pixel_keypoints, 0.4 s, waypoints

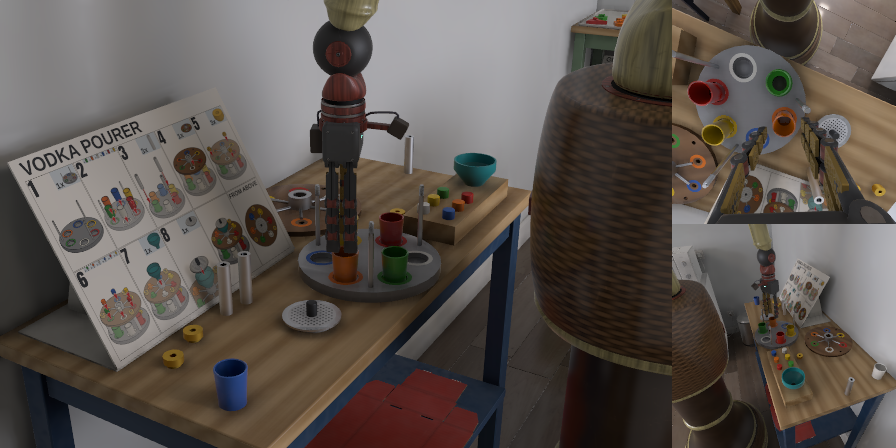R 12 9 1276, 1 91 41, -11 41 -91, 55. Camera 1448, -1 -91 -41

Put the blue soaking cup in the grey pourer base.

R503327468506431470501460468
